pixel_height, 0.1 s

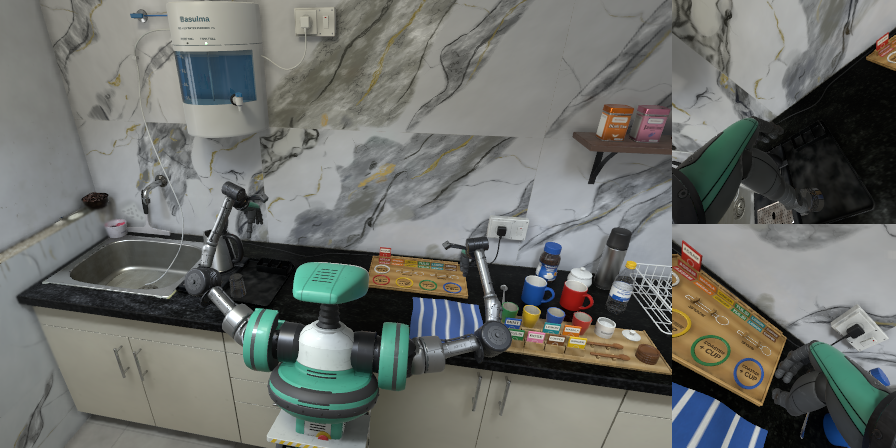R 504 881 1335, 3 100 6, 22 -6 97, 15, tips 15 32 124, 24 61 125, 6 62 125, -10 40 66, -21 39 59. L -320 703 1374, 0 100 0, -19 0 -98, 96, tips 15 12 123, 21 -106 124, 4 -106 125, -13 -107 122, -28 -104 102. Base. Camera 1010, 0 45 89, 100 1 0

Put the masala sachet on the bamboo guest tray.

R464270128500500500501t500500500m500500500r500500500l500500500 L254227308500500500500 B499458496
